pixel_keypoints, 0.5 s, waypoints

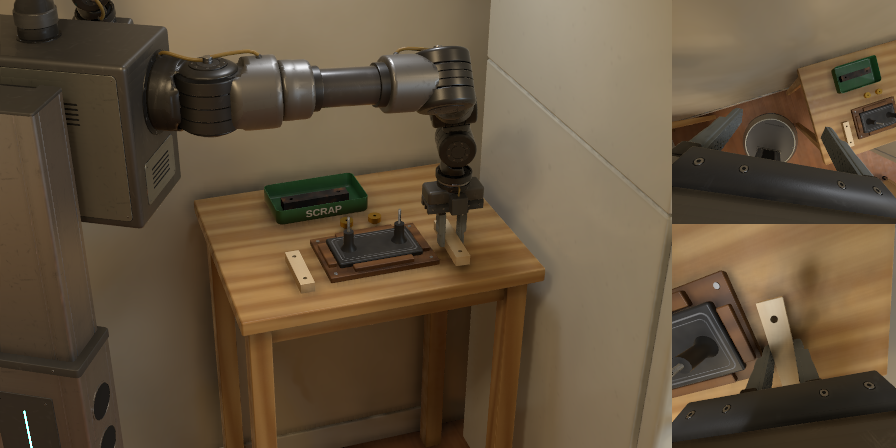R 225 28 2122, 1 86 51, 98 -12 18, 27. L -403 -272 1973, 9 64 76, 98 10 -19, 110. Base. Camera 1930, -1 -86 -51

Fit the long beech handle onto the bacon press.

R591374475580454483598461469 L263200500312281500246273500 B500500500
